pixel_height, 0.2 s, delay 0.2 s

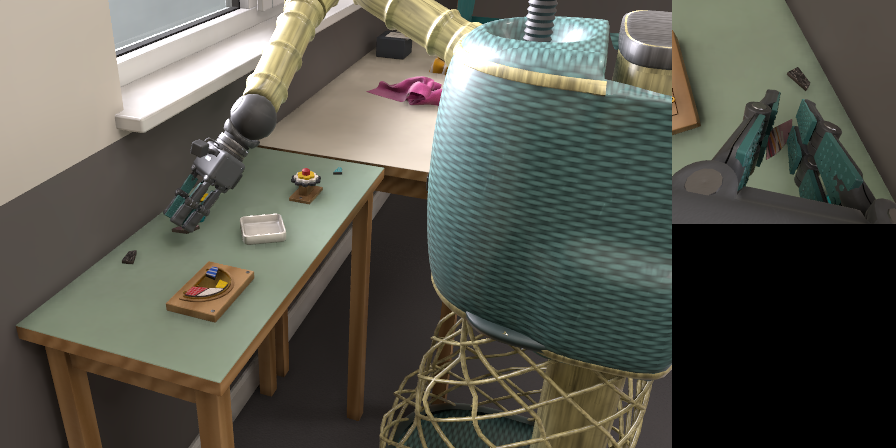R -282 609 1137, -57 72 -39, -56 0 83, 21. Camera 680, 1 48 88, 100 -2 0

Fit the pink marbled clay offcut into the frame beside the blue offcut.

R188219077500534501494
